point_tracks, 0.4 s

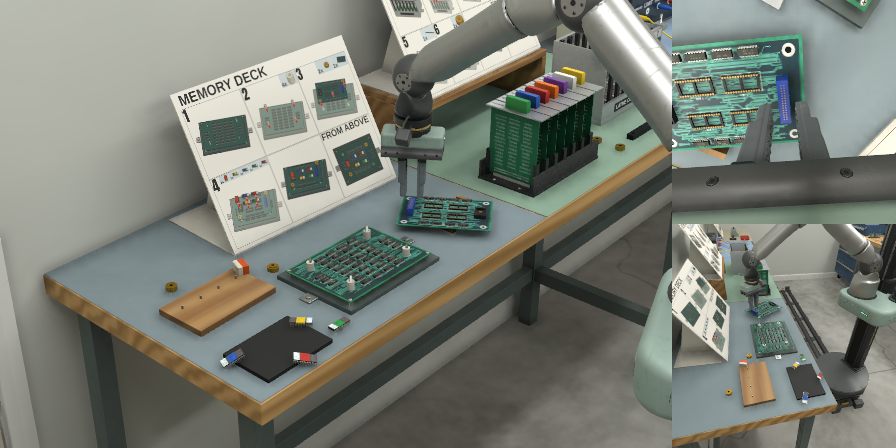R 140 -64 2066, 2 88 48, -98 -7 16, 20. Base. Camera 1004, -2 -88 -48
0: (412.0, 128.9, 2.008)
1: (421.6, 189.2, 2.063)
2: (400.2, 187.8, 2.069)
base: (0.000, 0.000, 0.000)

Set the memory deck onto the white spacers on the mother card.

0: (411.3, 140.6, 2.019)
1: (421.0, 200.5, 2.072)
2: (399.6, 199.1, 2.079)
